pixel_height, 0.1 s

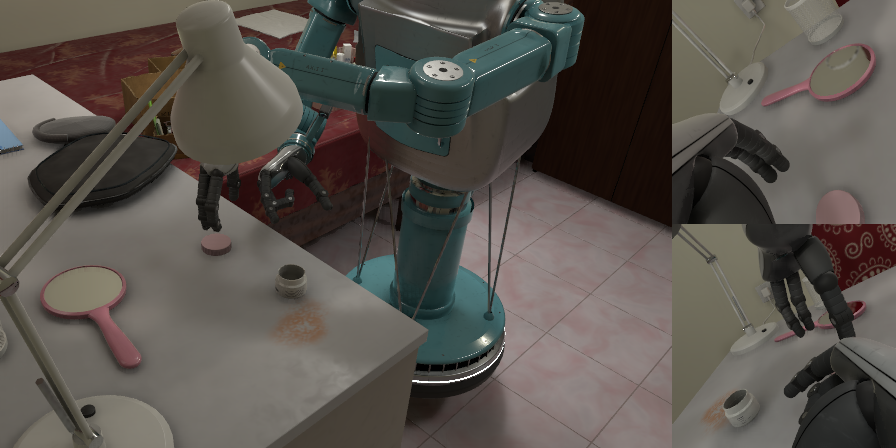R -22 556 910, 48 34 -81, -86 0 -51, 55, tips 15 -1 124, 15 95 125, 6 44 74. L -141 533 867, 1 100 0, 26 0 97, 75, tips 15 -1 124, 21 -92 125, 4 -92 125. Camera 609, 4 54 84, 100 -7 0

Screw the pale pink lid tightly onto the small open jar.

R299209052500500500499i500500500m500500500 L214213062500496501501t500500500i500500500m500500500
